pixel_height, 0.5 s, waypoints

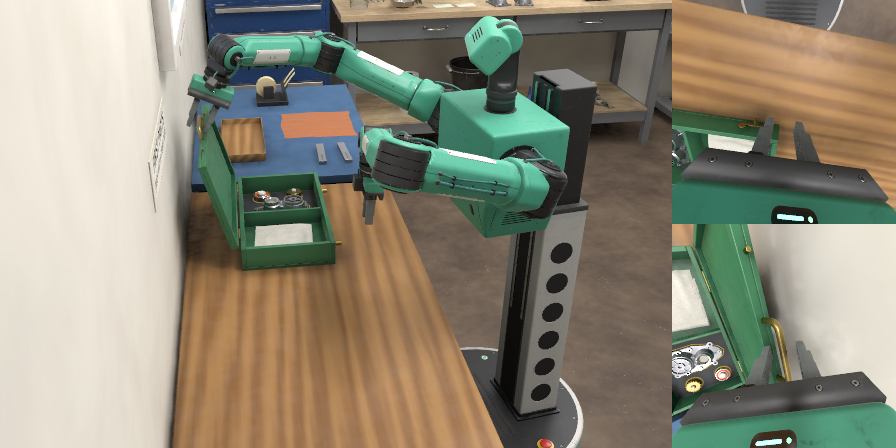R -368 736 1903, -41 91 -6, -90 -42 -12, 36. L 73 927 1741, -8 100 0, 12 1 -99, 30. Base. Camera 1064, 0 48 88, 100 1 0

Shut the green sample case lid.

R198123328501500501492 L367215137 B500500500
